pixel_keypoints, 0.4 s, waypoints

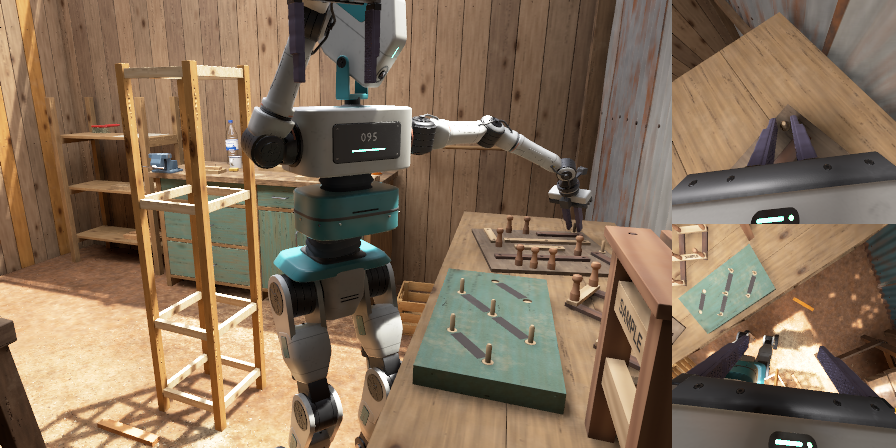R 1 -253 794, 1 96 27, -87 14 -48, 128. L 873 9 1705, 39 74 55, 64 20 -74, 26. Base. Camera 515, -1 -96 -27

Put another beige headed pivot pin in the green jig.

R499164500 L732465499739503505733501494 B500500500
